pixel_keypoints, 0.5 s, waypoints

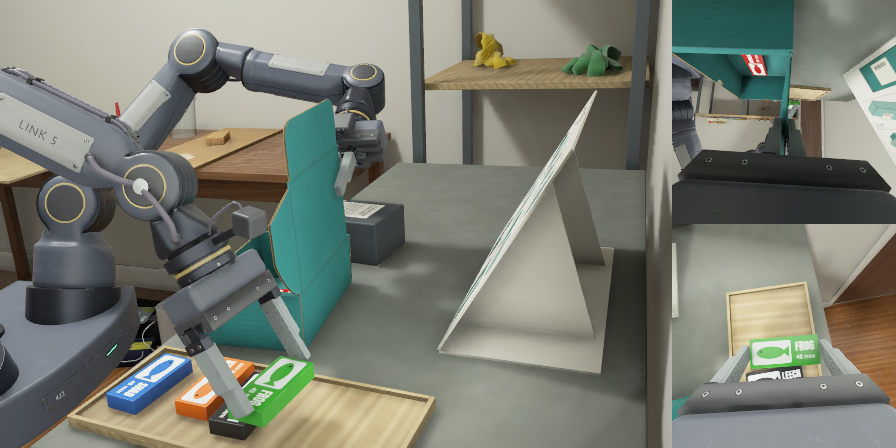R -67 154 702, 50 86 4, -47 31 -83, 98. L -2 -56 1020, -23 75 -62, 94 0 -34, 7. Base. Camera 1237, -6 -95 -31

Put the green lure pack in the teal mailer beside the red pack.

R298473582383581585327645595 L515361500504443502491444499 B500500500
